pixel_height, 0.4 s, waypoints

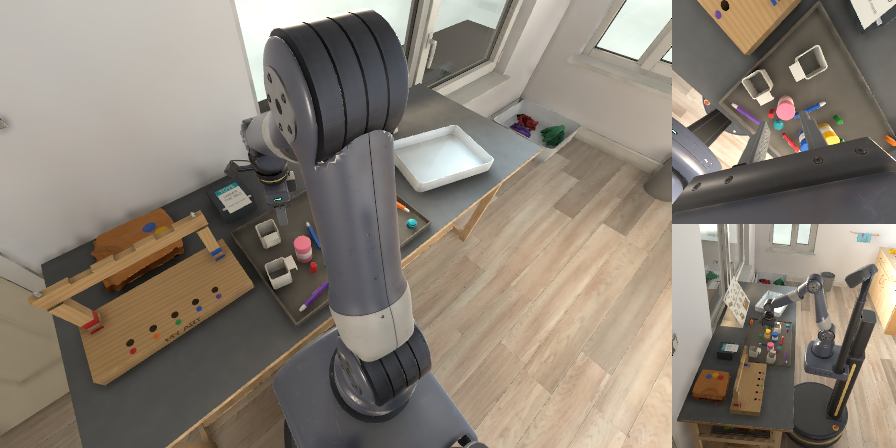R -135 559 453, 0 100 -2, -27 1 96, 44. Base. Camera 784, 0 80 60, 100 0 0

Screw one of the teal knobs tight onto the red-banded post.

R335208184500522500500 B500500500
